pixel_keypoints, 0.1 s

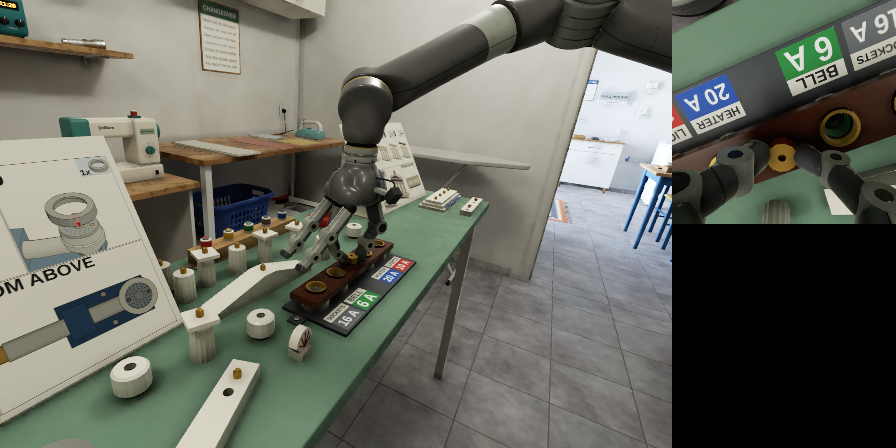R 30 54 669, -7 94 34, -84 13 -53, 18, tips 0 -24 175, 30 123 159, 0 18 178, -30 123 159. Base. Camera 340, 7 -94 -34

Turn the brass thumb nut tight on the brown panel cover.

R520449504520538492508538517t500521491i500503497m500467484r500503497 B500500500
